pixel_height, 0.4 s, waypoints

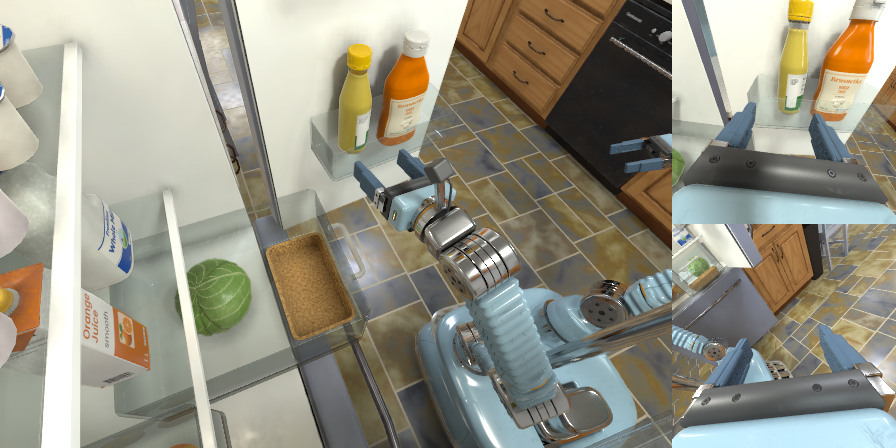R 830 672 670, -91 41 10, 21 26 94, 94. L 86 408 380, -45 16 88, 90 10 43, 75. Camera 721, 2 84 54, 100 -2 0

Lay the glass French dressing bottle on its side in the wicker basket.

R622157049 L380140345522508497500
